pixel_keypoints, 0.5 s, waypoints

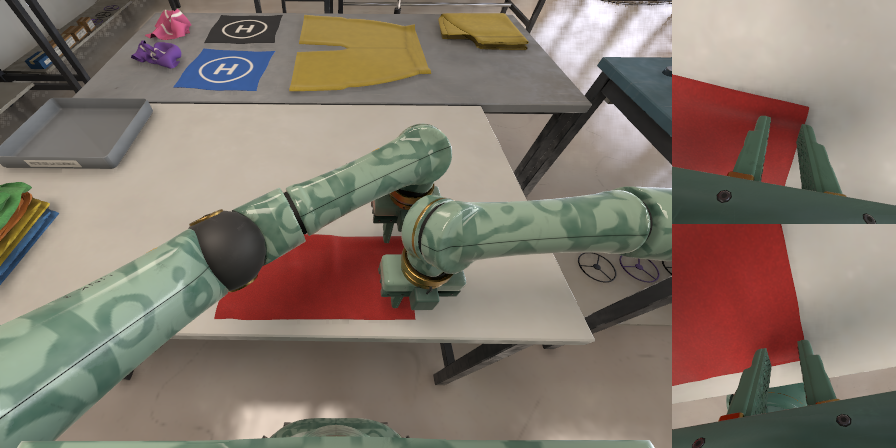R 121 131 500, -1 58 81, 100 0 1, 27. L 120 24 578, 0 59 81, 100 -1 1, 27. Base. Head 0 54. Camera 516, 0 -59 -81

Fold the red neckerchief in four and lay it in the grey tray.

R582572525 L569464524568521520546521520 B500500500
